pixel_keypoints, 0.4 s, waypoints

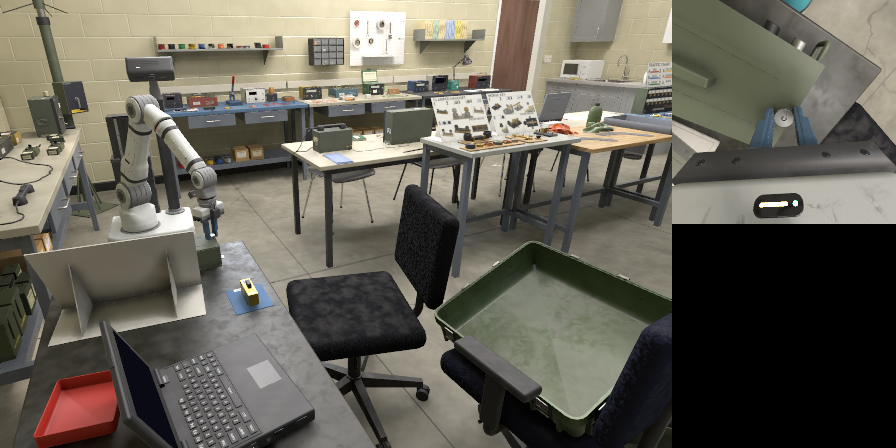R -470 41 1599, 0 92 40, 52 -34 78, 25. Base. Camera 1448, -1 -92 -39

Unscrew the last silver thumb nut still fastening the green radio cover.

R372470499376515505375512494
